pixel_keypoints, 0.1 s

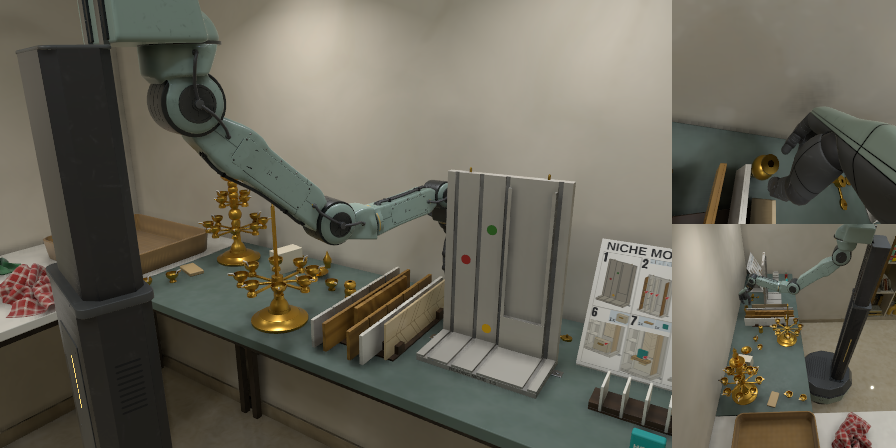R 347 138 1510, -10 97 23, 90 -1 44, 27, tips 19 24 148, 20 88 150, 8 52 90, -13 49 80. Base. Camera 1484, -3 -96 -29

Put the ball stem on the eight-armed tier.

R626518506612580504627578507t500500500i500500500m500500500r500500500 B500500500
